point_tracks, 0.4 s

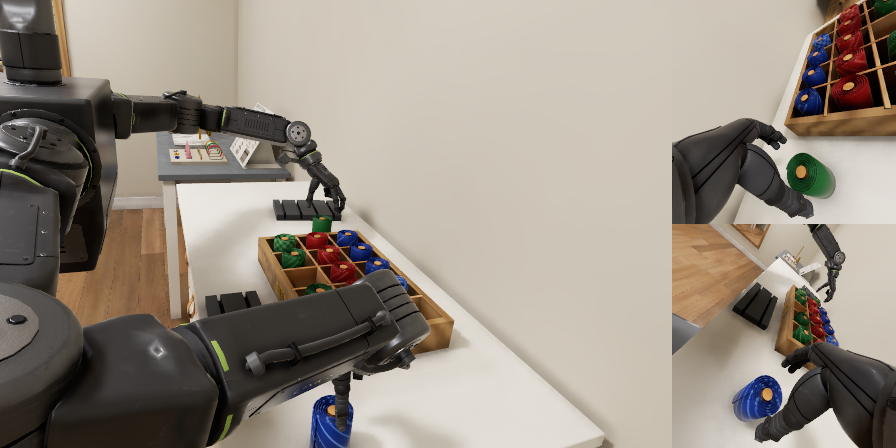R 2 211 548, -9 93 37, -9 -38 92, 74, tips 12 -4 105, 20 82 105, 6 83 105, -8 34 55, -18 33 50. L -34 -44 1181, -9 93 36, -91 -22 34, 74, tips 13 4 105, 20 -83 106, 5 -83 105, -8 -34 56, -18 -33 50. Base. Camera 488, 9 -93 -36
0: (346.9, 310.1, 0.504)
1: (340.7, 422.0, 0.505)
2: (333.8, 366.7, 0.592)
3: (0.012, -0.004, 0.105)
4: (0.020, 0.082, 0.105)
5: (0.006, 0.083, 0.105)
6: (-0.008, 0.034, 0.055)
7: (-0.018, 0.033, 0.050)
10: (325.9, 162.8, 1.137)
11: (306.7, 202.9, 1.197)
12: (338.3, 210.2, 1.164)
13: (0.013, 0.004, 0.105)
14: (0.020, -0.083, 0.106)
15: (0.005, -0.083, 0.105)
16: (-0.008, -0.034, 0.056)
17: (-0.018, -0.033, 0.050)
base: (0.000, 0.000, 0.000)

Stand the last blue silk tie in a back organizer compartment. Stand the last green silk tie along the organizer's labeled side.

0: (346.3, 314.5, 0.505)
1: (340.7, 426.0, 0.506)
2: (332.7, 370.4, 0.593)
3: (0.012, -0.004, 0.104)
4: (0.020, 0.082, 0.106)
6: (-0.008, 0.034, 0.054)
10: (325.3, 166.3, 1.141)
11: (306.2, 206.0, 1.201)
12: (337.8, 213.4, 1.169)
14: (0.020, -0.082, 0.106)
17: (-0.018, -0.033, 0.049)
